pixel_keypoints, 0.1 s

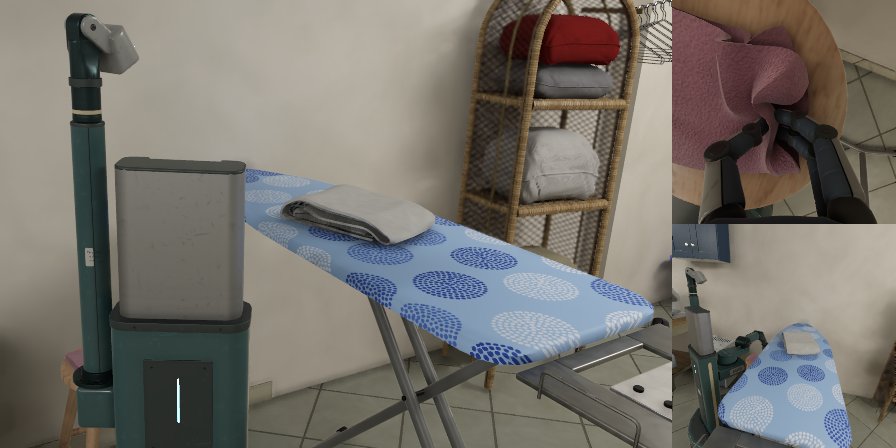R -551 347 1932, -31 85 43, 55 -21 81, 0, tips 0 -20 120, 10 -5 119, -10 -7 119. Camera 1385, 6 -96 -29

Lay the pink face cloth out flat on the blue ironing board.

R314631499304682501307680498t500526488i500485491m500483488
